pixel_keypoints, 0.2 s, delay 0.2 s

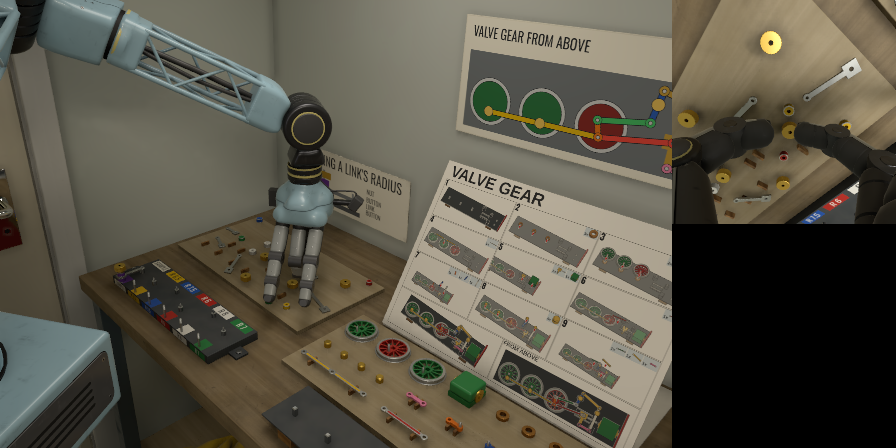R -56 80 1116, -1 90 44, -21 42 -88, 17, tips 0 -21 158, 30 125 157, 0 19 160, -30 125 157. Base. Camera 612, 1 -90 -44

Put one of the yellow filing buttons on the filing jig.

R464485501467565503463582499t500500500i500500500m500500500r500500500 B500500500
